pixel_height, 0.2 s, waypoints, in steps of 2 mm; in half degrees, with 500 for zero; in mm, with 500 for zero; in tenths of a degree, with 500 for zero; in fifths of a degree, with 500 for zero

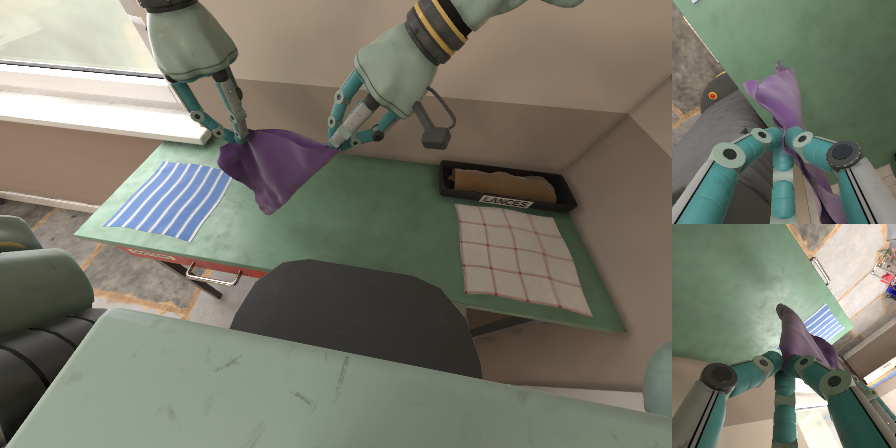R 5 210 295, -56 82 10, -82 -55 -12, 0, tips 0 -10 148, 4 5 149, -6 5 148. L -162 217 325, 8 100 -2, 17 0 98, 1, tips 0 9 149, 7 -4 149, -7 -5 150. Base. Head 10 56. Camera 1243, 0 83 56, 100 0 0

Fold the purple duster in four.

R339138517500500500549t500534476i463476459m536478462 L228124519500500500499t500493497i493504496m508505496 B500500500
